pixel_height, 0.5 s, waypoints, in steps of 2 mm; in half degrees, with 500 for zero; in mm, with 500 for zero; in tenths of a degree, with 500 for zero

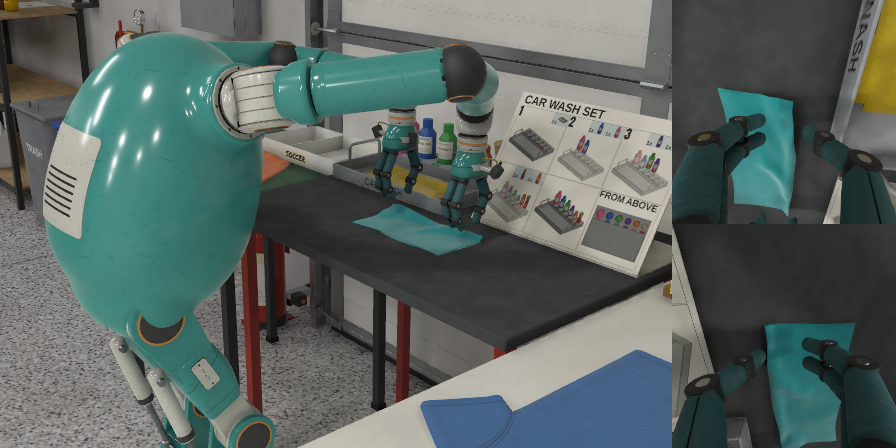R 262 619 1730, -3 100 -3, -77 -5 -64, 40, tips 0 -29 145, 12 28 147, -12 28 146. L 133 603 1888, -4 100 -4, 77 5 64, 40, tips 0 29 146, 12 -28 147, -12 -28 147. Base. Camera 1468, 0 34 94, 100 1 0

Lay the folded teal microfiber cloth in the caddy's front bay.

R464234408500494501501t500501500i500501499m500500500 L392210408500494499501t500500500i500501500m500500500 B500500500
